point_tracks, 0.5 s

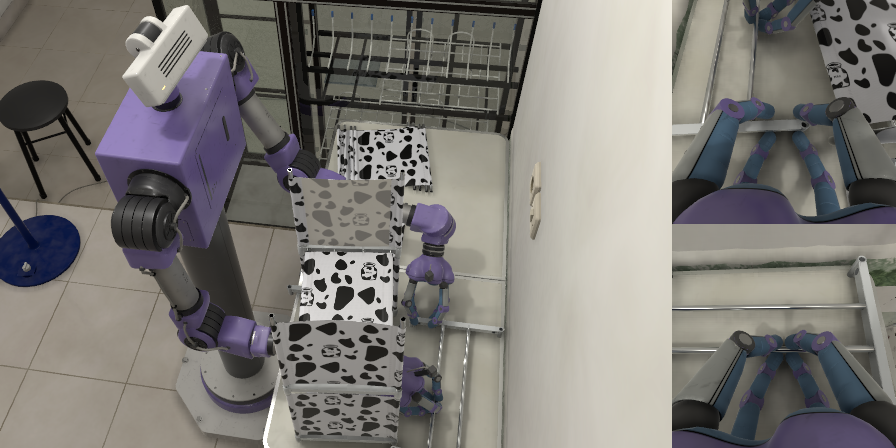R 247 454 1780, 68 53 51, -64 77 5, 14, tips 0 -16 178, 16 0 178, -1 17 178, -17 2 178. L 242 260 1922, -11 98 16, -81 0 -58, 44, tips 0 32 178, 32 0 179, 0 -32 178, -32 0 178. Camera 1743, -4 -60 -80
0: (402.2, 380.9, 1.720)
1: (436.1, 395.6, 1.779)
2: (427.4, 405.7, 1.781)
3: (0.000, -0.016, 0.178)
4: (0.016, 0.000, 0.178)
5: (-0.001, 0.017, 0.178)
6: (-0.017, 0.002, 0.178)
10: (428.7, 275.2, 1.903)
11: (414.1, 318.2, 1.904)
12: (431.3, 316.4, 1.941)
13: (0.000, 0.032, 0.178)
14: (0.032, 0.000, 0.179)
15: (0.000, -0.032, 0.178)
16: (-0.032, 0.000, 0.178)

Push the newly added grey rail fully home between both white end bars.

0: (402.2, 380.8, 1.719)
1: (437.4, 393.9, 1.779)
2: (426.1, 407.1, 1.781)
3: (0.000, -0.025, 0.178)
4: (0.024, 0.000, 0.178)
5: (-0.001, 0.026, 0.178)
6: (-0.025, 0.001, 0.179)
10: (438.5, 273.5, 1.901)
11: (424.2, 316.7, 1.901)
12: (441.2, 314.7, 1.939)
13: (0.000, 0.031, 0.178)
